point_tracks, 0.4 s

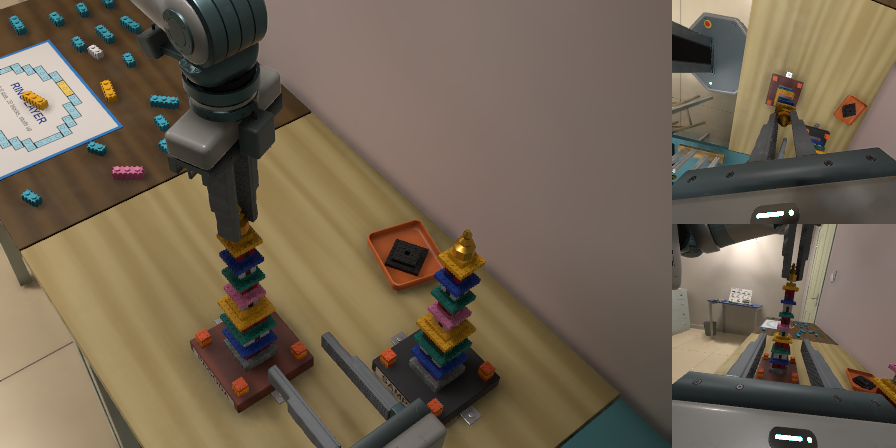R -35 156 882, -61 -61 51, 79 -45 42, 62. L -107 -5 848, -2 66 75, 47 -66 59, 23. Camera 1674, 2 -66 -75
0: (371.3, 440.9, 0.822)
1: (273.8, 380.6, 0.865)
2: (332.8, 342.6, 0.900)
10: (227.5, 136.1, 0.758)
11: (247.3, 205.3, 0.860)
12: (225.6, 231.1, 0.835)

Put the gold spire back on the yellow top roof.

0: (371.4, 440.8, 0.822)
1: (274.0, 380.5, 0.865)
2: (332.9, 342.6, 0.900)
10: (228.2, 137.7, 0.760)
11: (251.5, 219.3, 0.851)
12: (221.4, 219.2, 0.850)
